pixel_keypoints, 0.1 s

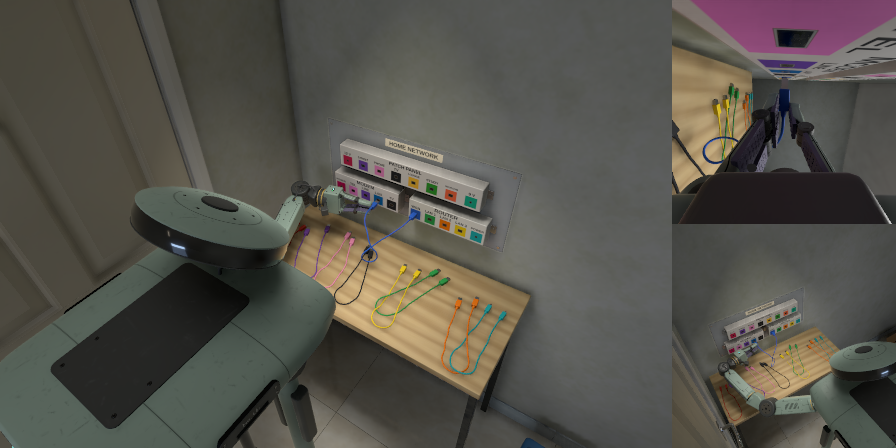R 104 -60 1506, 92 20 -32, -5 -78 -63, 12. Base. Camera 1123, -6 -76 -65

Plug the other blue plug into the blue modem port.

R497462500529475498529468503 B500500500
